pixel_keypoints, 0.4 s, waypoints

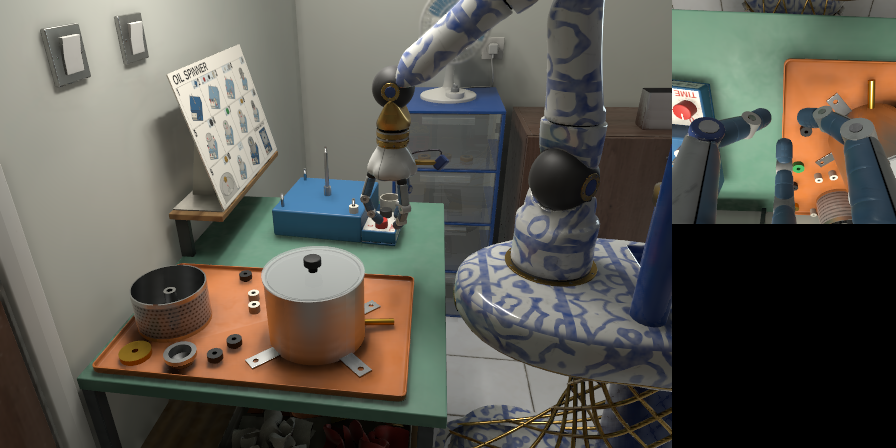R 109 -13 1029, 4 89 45, -62 38 -69, 30, tips 0 -23 146, 20 12 146, -20 12 147. Base. Camera 594, -4 -90 -44

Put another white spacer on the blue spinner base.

R567447438563525449567548431i500500501m499500500 B500500500
